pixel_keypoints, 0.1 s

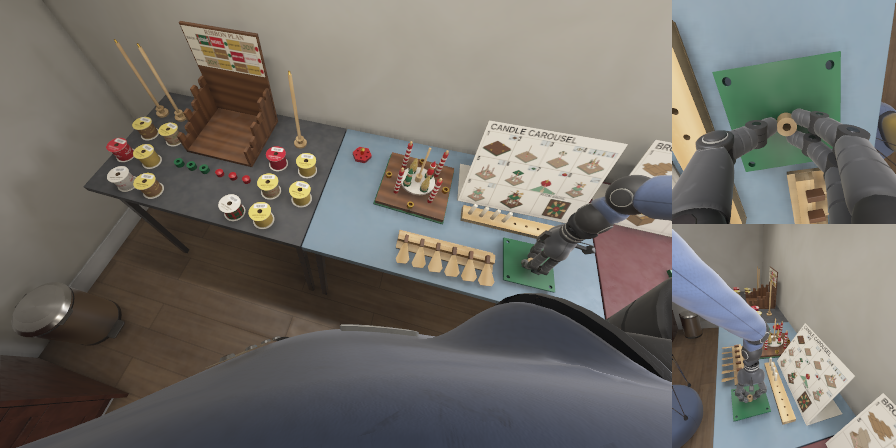R 652 119 944, 0 51 86, -47 76 -45, 13, tips 0 -19 175, 15 19 178, -15 14 177. Base. Camera 929, -1 -48 -88

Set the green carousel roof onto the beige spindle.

R719526489695547488695554494t500511496i500490497m500493498 B500500500
